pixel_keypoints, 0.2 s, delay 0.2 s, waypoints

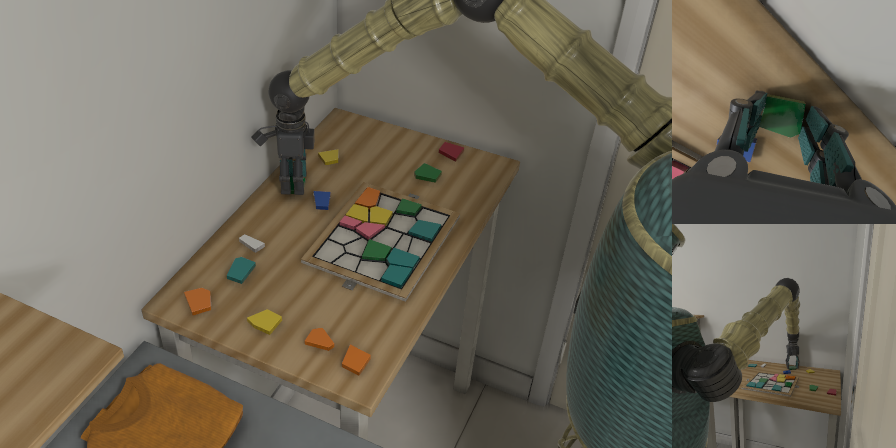R -96 -103 1856, 1 75 66, 6 -66 75, 54. Base. Camera 1173, -1 -75 -66

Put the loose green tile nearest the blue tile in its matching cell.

R463353485463433486467406484 B500500500
